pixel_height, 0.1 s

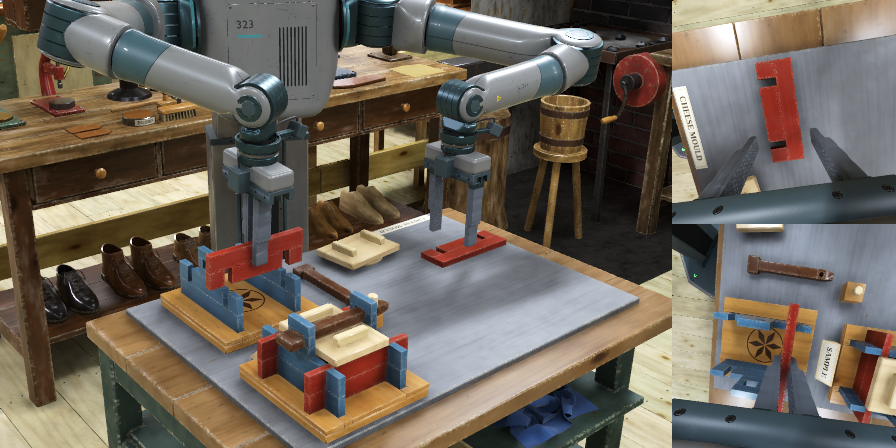R -124 601 1312, -5 100 6, 63 8 -78, 11. L 231 677 1592, 0 100 0, 62 0 -78, 83. Base. Camera 740, 0 38 92, 100 -1 0

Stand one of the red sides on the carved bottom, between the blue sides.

R255255137500500500489 L451231062 B500500500
